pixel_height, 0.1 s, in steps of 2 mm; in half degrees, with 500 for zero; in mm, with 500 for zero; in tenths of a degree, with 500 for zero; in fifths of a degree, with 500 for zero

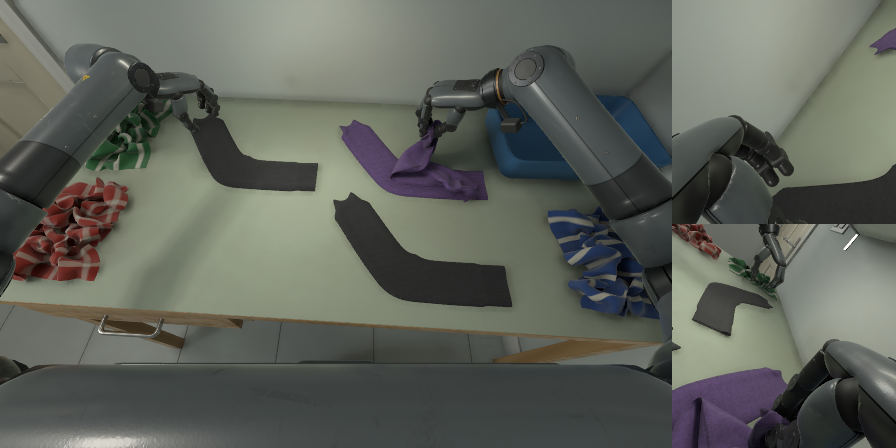R 192 464 495, -19 98 11, -86 -22 46, 0, tips 16 33 123, 24 48 124, 6 49 125, -13 48 121. L -307 489 561, 6 100 8, -50 10 -86, 43, tips 17 -17 123, 26 -76 125, 6 -77 124, -15 -77 121. Base. Head 0 60. Camera 1369, 0 87 50, 100 0 0

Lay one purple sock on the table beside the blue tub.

R436137449502488504500t504528489i499484493m500491495r500500500 L202117440500500500501t500500500i500500500m500499500r500501500 B500500500 E500500
